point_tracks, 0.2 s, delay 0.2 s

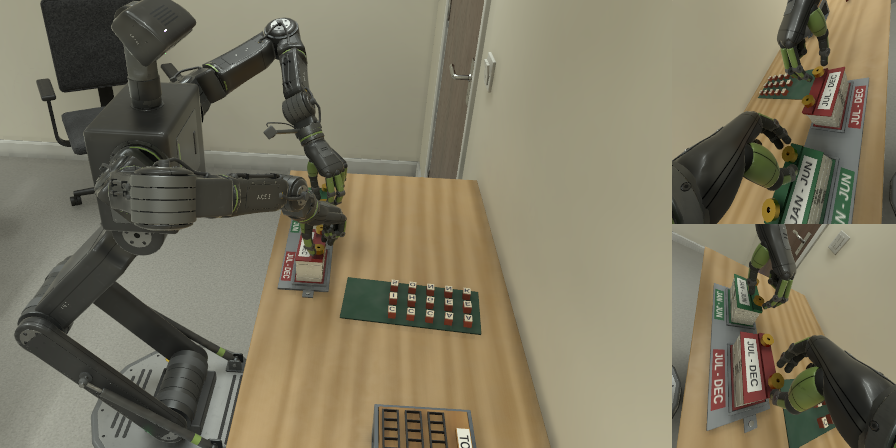R -34 43 1352, 1 80 60, 63 -47 62, 34, tips 15 22 124, 24 71 126, 6 71 125, -10 40 66, -21 39 59. L -28 -60 1514, 1 87 50, -67 -37 65, 33, tips 15 -23 124, 24 -70 125, 6 -70 125, -10 -40 66, -22 -39 59. Base. Camera 880, 3 -83 -55
0: (317.5, 196.9, 1.280)
1: (311.0, 249.2, 1.336)
2: (327.1, 236.9, 1.369)
3: (0.015, 0.022, 0.124)
4: (0.024, 0.071, 0.126)
5: (0.006, 0.071, 0.125)
6: (-0.010, 0.040, 0.066)
7: (-0.021, 0.039, 0.059)
10: (322.4, 151.9, 1.454)
11: (316.3, 194.2, 1.532)
12: (330.6, 201.7, 1.497)
13: (0.015, -0.023, 0.124)
14: (0.024, -0.070, 0.125)
15: (0.006, -0.070, 0.125)
16: (-0.010, -0.040, 0.066)
17: (-0.022, -0.039, 0.059)
base: (0.000, 0.000, 0.000)

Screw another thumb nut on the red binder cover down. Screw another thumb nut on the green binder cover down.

0: (319.3, 197.9, 1.280)
1: (315.7, 251.3, 1.333)
2: (322.3, 236.0, 1.374)
6: (-0.010, 0.040, 0.065)
7: (-0.021, 0.038, 0.059)
10: (321.6, 152.7, 1.450)
11: (313.6, 196.3, 1.522)
12: (333.6, 200.1, 1.504)
15: (0.006, -0.071, 0.125)
16: (-0.010, -0.040, 0.065)
17: (-0.021, -0.039, 0.059)
